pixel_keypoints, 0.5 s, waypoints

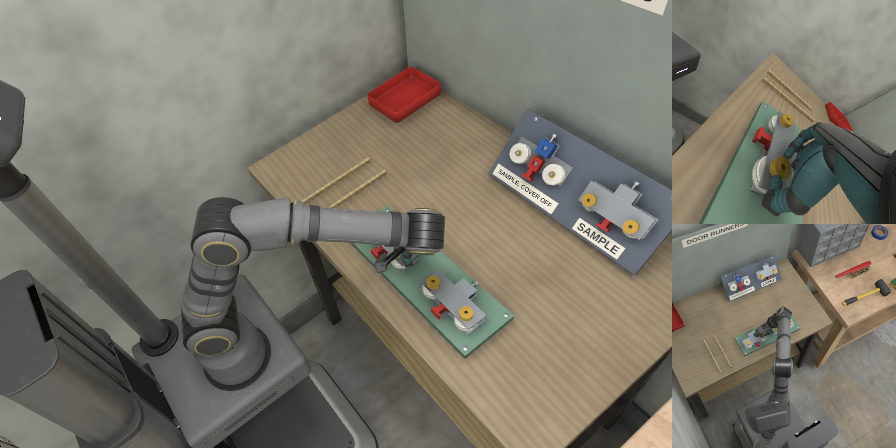R 128 56 1027, 17 61 77, -29 -71 64, 16, tips 14 19 91, 14 59 92, 6 36 62. Base. Camera 891, -17 -61 -77

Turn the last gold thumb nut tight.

R558484500565549503560533498t501505500i501495500m500500500
